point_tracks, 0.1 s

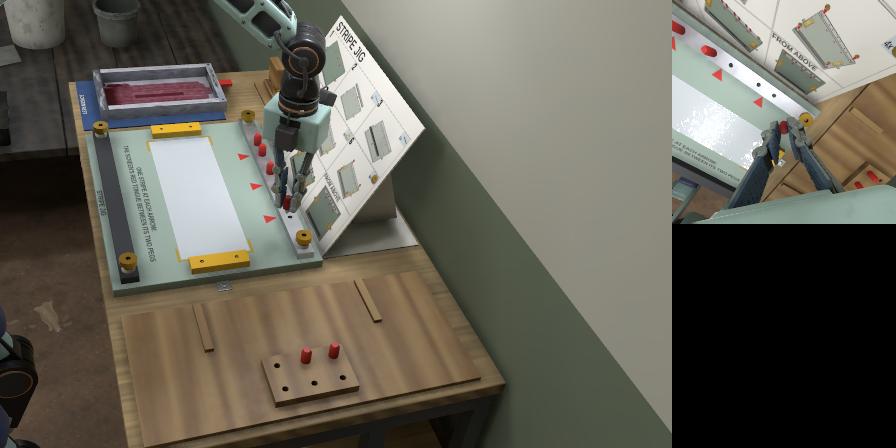R -82 -46 1358, -12 77 63, 93 31 -20, 14. Base. Camera 943, 12 -77 -63
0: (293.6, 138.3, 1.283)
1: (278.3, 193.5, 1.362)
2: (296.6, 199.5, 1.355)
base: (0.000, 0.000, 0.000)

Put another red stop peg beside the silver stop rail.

0: (288.5, 117.9, 1.329)
1: (277.7, 173.4, 1.407)
2: (288.0, 176.8, 1.403)
